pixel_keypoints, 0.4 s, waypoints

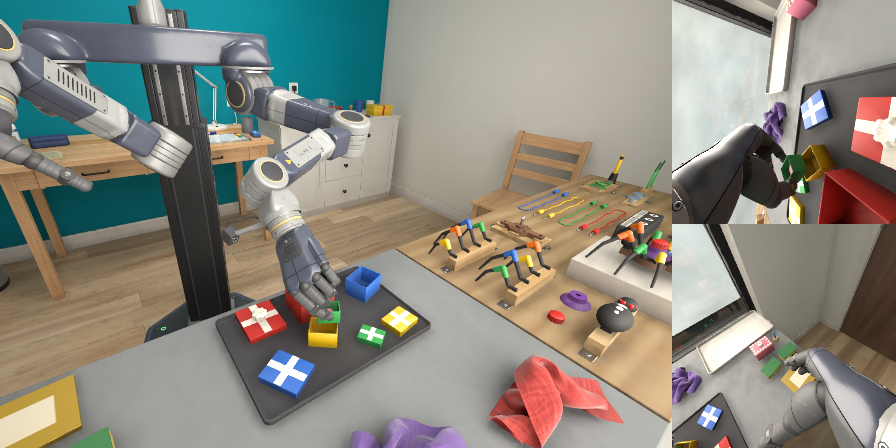R -361 -15 391, 63 70 32, -38 65 -66, 96, tips 15 -12 123, 21 106 124, 4 106 125, -13 107 122, -28 104 102. L -16 138 546, 54 73 42, -7 -45 89, 13, tips 15 -27 124, 15 -66 125, 6 -44 66, -10 -41 60, -22 -41 54. Base. Camera 451, 4 -89 -45

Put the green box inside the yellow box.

R120363500 L443552514486622489485634510t500495499i500505499m500500500r500500501l500501501 B500500500
